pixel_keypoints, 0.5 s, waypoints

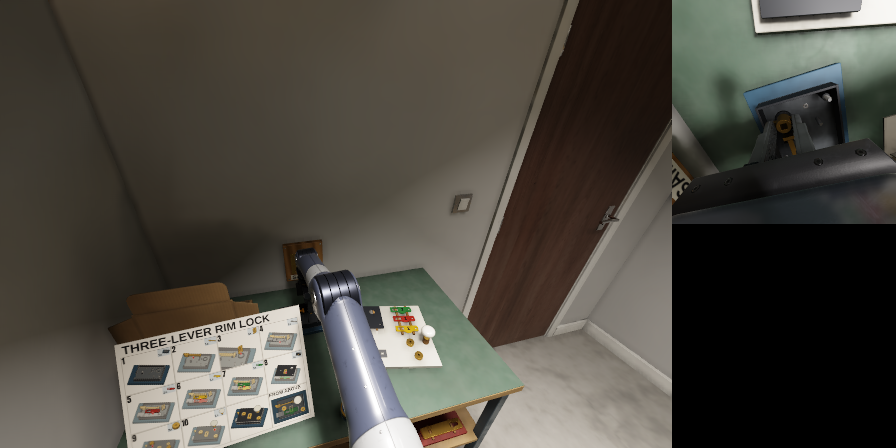R -100 316 960, 0 88 47, 25 46 -85, 25. Base. Camera 776, 0 -88 -47

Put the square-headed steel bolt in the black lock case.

R476580463477612466479624464 B500500500
